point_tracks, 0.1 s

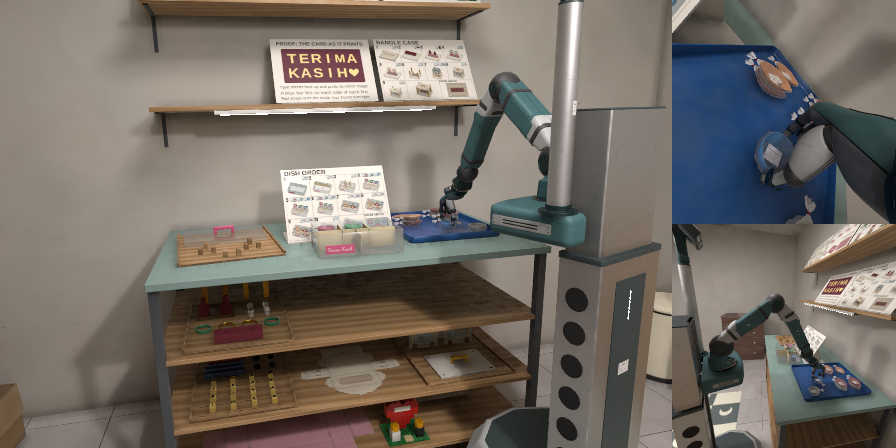R 452 -13 1946, 6 97 23, -33 -20 92, 39, tips 15 10 125, 15 84 126, 7 43 69. Base. Camera 466, -3 -98 -22
0: (446.6, 190.4, 1.918)
1: (450.8, 221.1, 1.919)
2: (442.8, 218.3, 1.973)
3: (0.015, 0.010, 0.125)
4: (0.015, 0.084, 0.126)
5: (0.007, 0.043, 0.069)
base: (0.000, 0.000, 0.000)

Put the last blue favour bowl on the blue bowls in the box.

0: (446.2, 182.9, 1.911)
1: (449.5, 213.4, 1.918)
2: (443.4, 211.4, 1.959)
3: (0.015, 0.015, 0.125)
4: (0.015, 0.079, 0.126)
5: (0.007, 0.043, 0.066)
